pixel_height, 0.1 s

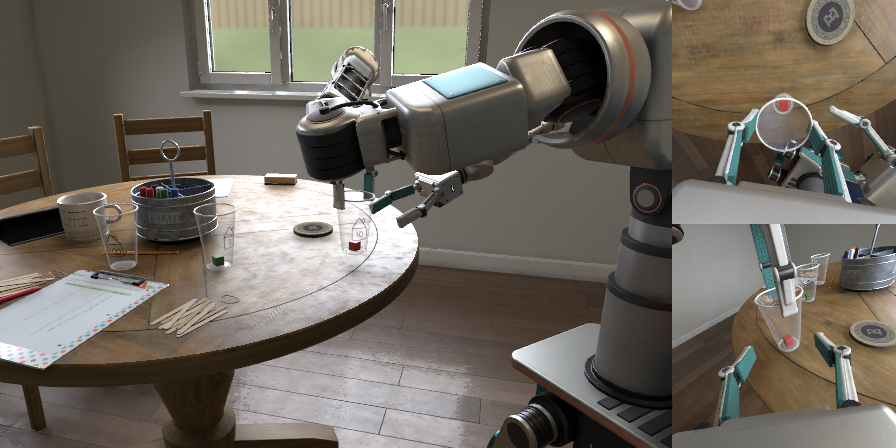R 117 387 1200, -82 34 -46, -49 -1 87, 99. L 38 337 1164, 0 100 0, 71 0 70, 81. Camera 481, 0 32 95, 100 1 0

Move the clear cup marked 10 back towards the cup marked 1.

R396208102500499500500 L325198146500500500498
